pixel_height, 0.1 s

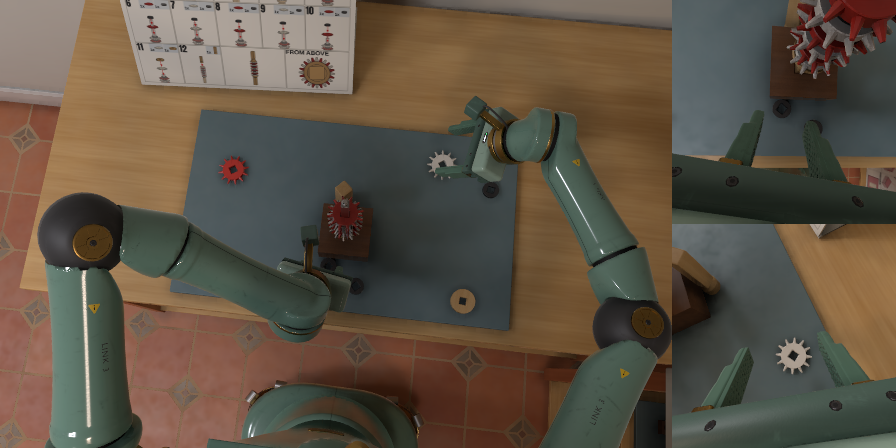R 180 1014 357, -53 82 19, 32 -2 95, 70. L -42 1013 149, 12 92 38, 96 0 -28, 43. Base. Camera 1125, -2 98 22, 100 2 0

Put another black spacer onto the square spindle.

R449150110 L323266072497485501500
